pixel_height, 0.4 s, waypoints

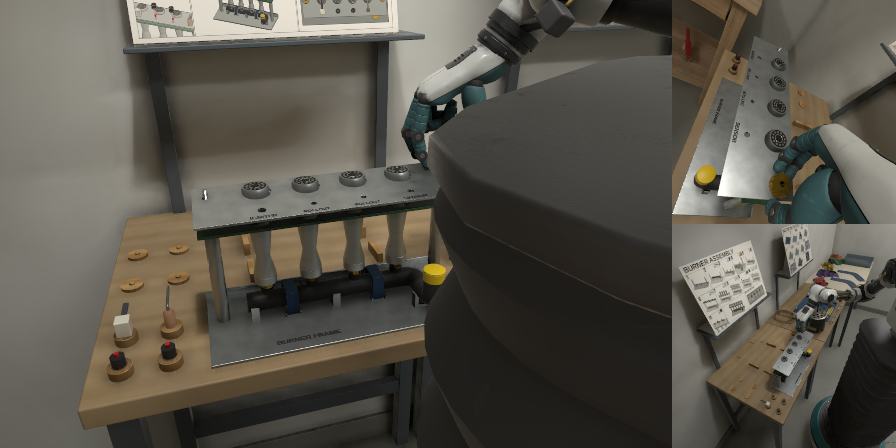R 135 199 599, 1 100 0, -99 1 10, 28, tips 15 25 124, 24 68 126, 6 68 125, -10 39 65, -21 38 58. Base. Camera 393, -1 44 90, 100 2 0

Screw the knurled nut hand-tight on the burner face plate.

R441156195499401501500t500500500i500500500m500500500r500501500l500501501 B500500500
